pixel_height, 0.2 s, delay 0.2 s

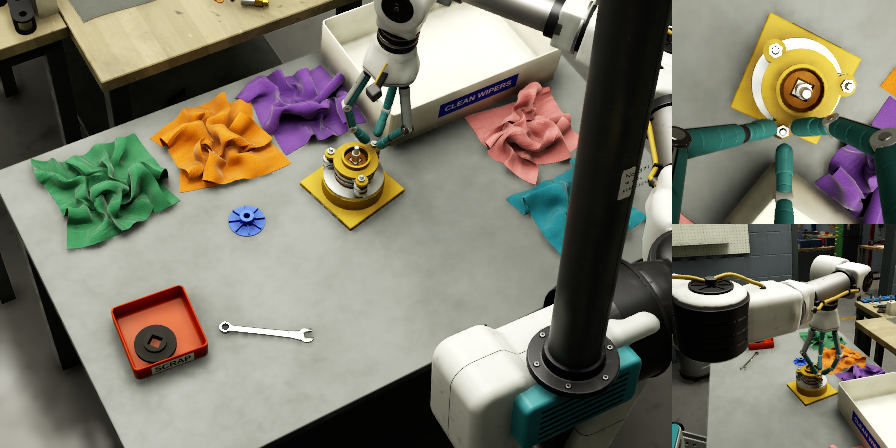R 139 1367 1120, -7 100 -6, -61 1 79, 14, tips 0 -14 199, 12 7 200, -12 7 199. Base. Camera 1468, 5 82 57, 100 -6 0

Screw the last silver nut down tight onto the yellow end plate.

R374137098500500500500t500501500i500499499m500500500 B500500500
